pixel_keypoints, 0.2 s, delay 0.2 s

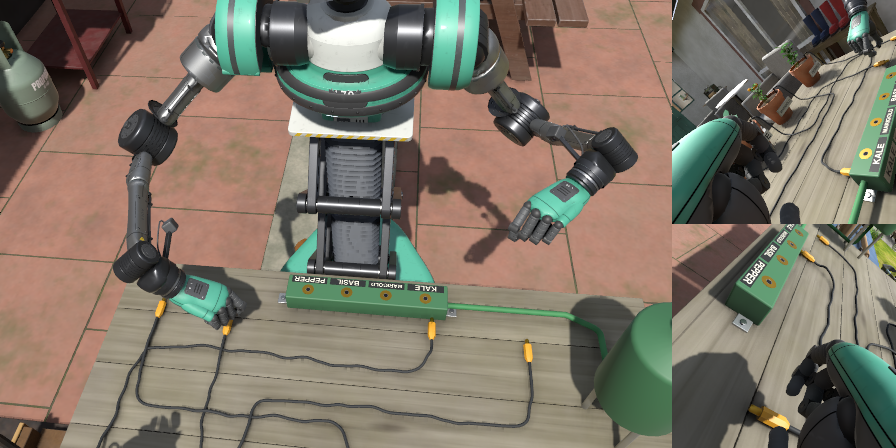R -232 180 1142, 7 59 80, 98 10 -16, 17, tips 17 24 106, 17 70 107, 6 43 74, -10 40 66, -22 39 60. L 340 29 1041, -30 77 56, 76 -16 63, 18, tips 17 -24 106, 17 -70 108, 6 -43 74, -10 -40 66, -21 -39 60. Base. Camera 1035, -4 -63 -78

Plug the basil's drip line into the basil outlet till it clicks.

R373599512376640511397642513t500500500i500500500m500500501r499500500l500500499 L716444501689518502676525499t500500500i500500500m500499499r500499500l500500499 B500500500
